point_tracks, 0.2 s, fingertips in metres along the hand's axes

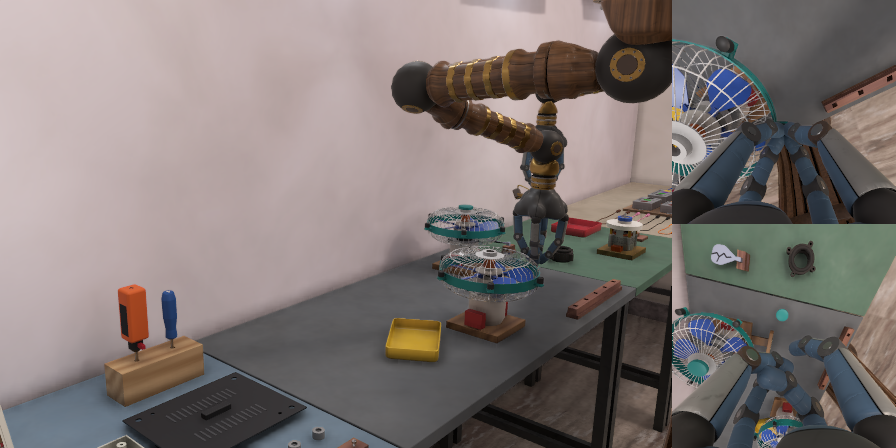R 649 -133 2052, -1 97 24, 26 23 -94, 0, tips 0 5 162, 24 0 179, 0 -23 125, -24 0 179. L 515 83 1669, -1 97 24, 46 -21 87, 4, tips 0 12 179, 11 0 179, -1 -11 180, -12 0 179. Base. Camera 653, 0 -97 -24
0: (543.4, 142.8, 2.023)
1: (538.4, 180.3, 2.061)
2: (542.0, 181.4, 2.043)
3 thumb: (0.000, 0.005, 0.162)
4 index: (0.024, 0.000, 0.179)
5 middle: (0.000, -0.023, 0.125)
6 ring: (-0.024, 0.000, 0.179)
10: (539.7, 209.8, 1.640)
11: (536.4, 254.2, 1.679)
12: (534.6, 256.5, 1.658)
13 thumb: (0.000, 0.012, 0.179)
14 index: (0.011, 0.000, 0.179)
15 middle: (-0.001, -0.011, 0.180)
16 ring: (-0.012, 0.000, 0.179)
base: (0.000, 0.000, 0.000)

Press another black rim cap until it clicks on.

0: (543.3, 142.7, 2.024)
1: (534.7, 179.0, 2.081)
2: (545.5, 182.4, 2.024)
3 thumb: (0.000, -0.036, 0.179)
4 index: (0.038, 0.000, 0.179)
5 middle: (0.000, 0.027, 0.174)
6 ring: (-0.038, 0.000, 0.179)
10: (539.4, 206.6, 1.639)
11: (536.4, 251.4, 1.676)
12: (534.9, 253.3, 1.659)
13 thumb: (0.000, 0.007, 0.178)
14 index: (0.002, -0.001, 0.175)
15 middle: (0.003, -0.007, 0.178)
16 ring: (-0.008, 0.000, 0.177)
